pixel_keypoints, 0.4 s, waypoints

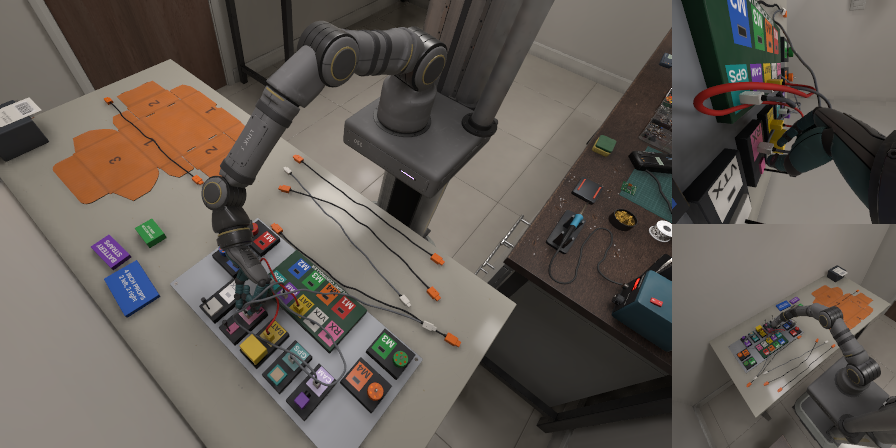R -172 157 666, -30 93 21, 83 36 -42, 7, tips 13 25 105, 13 54 105, 6 37 60. Base. Camera 696, 5 -57 -82

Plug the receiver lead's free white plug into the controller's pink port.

R426528497406612496414620499t500501500i500499500m500500501 B500500500
